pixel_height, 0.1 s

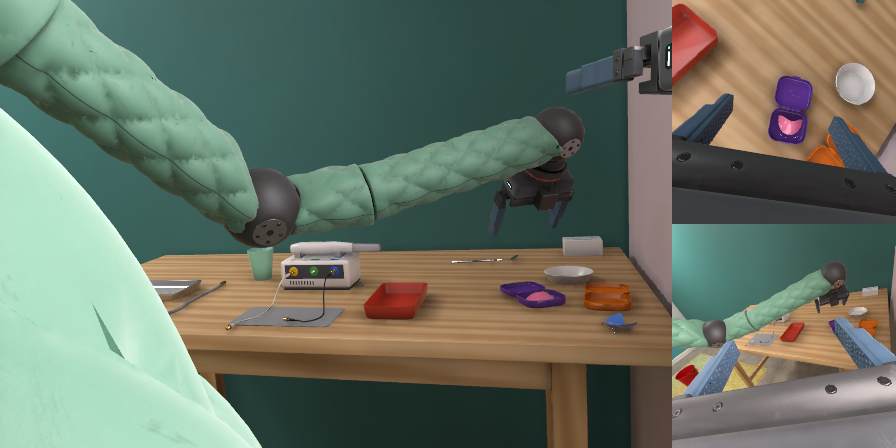R 286 -27 586, -23 7 97, 97 9 23, 110. L 340 192 1126, -10 80 59, 98 -2 19, 110. Camera 349, -1 14 99, 100 8 0

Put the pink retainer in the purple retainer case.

R633083376500500500500 L520219167497500501501
